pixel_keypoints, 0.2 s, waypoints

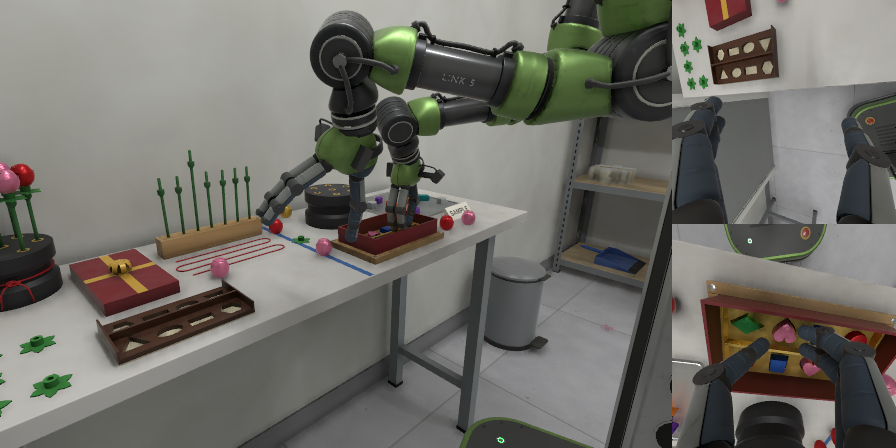R 152 -2 935, -1 96 28, -54 23 -81, 31, tips 0 -25 145, 12 23 146, -12 24 147. L -33 -2 598, -44 85 28, 79 21 58, 126, tips 0 75 145, 12 -74 147, -12 -74 147. Base. Camera 334, -1 -95 -31

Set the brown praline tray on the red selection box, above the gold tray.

R569406495572481498562490492t500501500i500500500m500500499 L513384500 B500500500
